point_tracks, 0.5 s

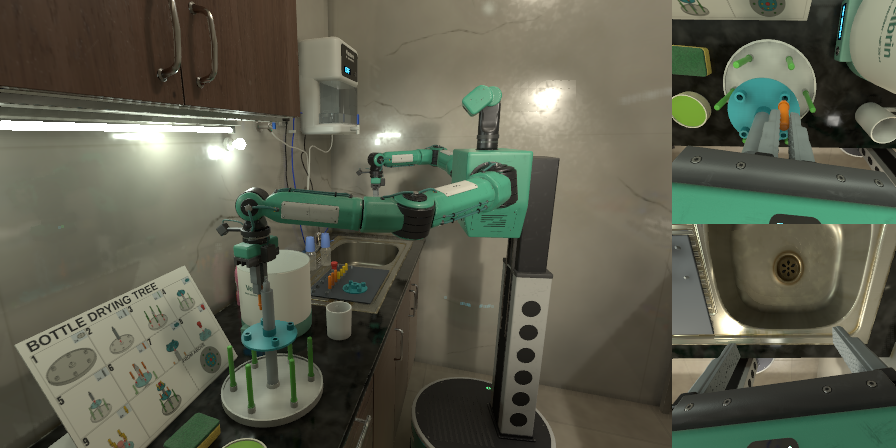R 207 -122 1867, 2 97 23, 17 -23 96, 110. L -187 156 886, 2 97 24, 48 -22 85, 11. Base. Camera 609, -2 -97 -23
0: (375.2, 176.2, 1.839)
1: (374.2, 201.6, 1.805)
2: (375.8, 197.4, 1.929)
10: (255.5, 239.7, 0.858)
11: (263.0, 284.3, 0.899)
12: (254.8, 288.9, 0.873)
base: (0.000, 0.000, 0.000)

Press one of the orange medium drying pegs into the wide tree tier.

0: (375.4, 176.1, 1.839)
1: (374.3, 201.4, 1.804)
2: (376.0, 197.3, 1.928)
10: (256.0, 243.6, 0.862)
11: (262.0, 288.7, 0.898)
12: (256.6, 291.7, 0.881)
